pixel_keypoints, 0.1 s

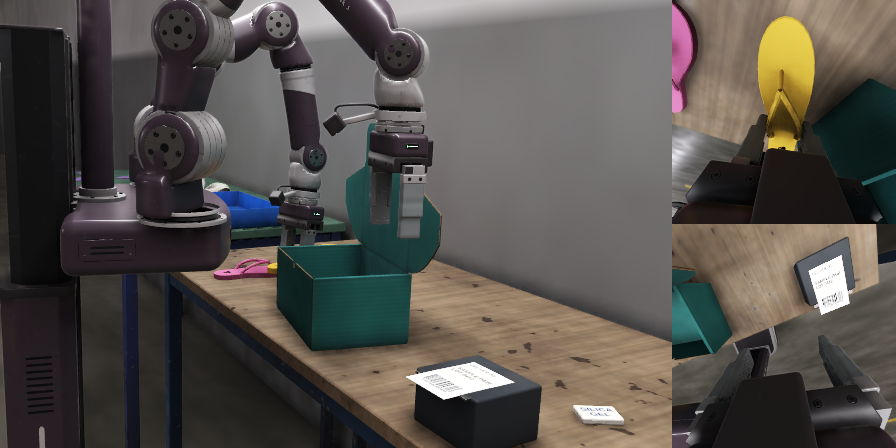R 79 -2 973, -4 98 18, 30 18 -94, 94. L -87 79 1509, -13 99 8, 70 15 -70, 47. Base. Camera 1204, 3 -98 -18

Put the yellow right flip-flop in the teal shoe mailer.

R561365500 L464454493464542495448533496 B500500500
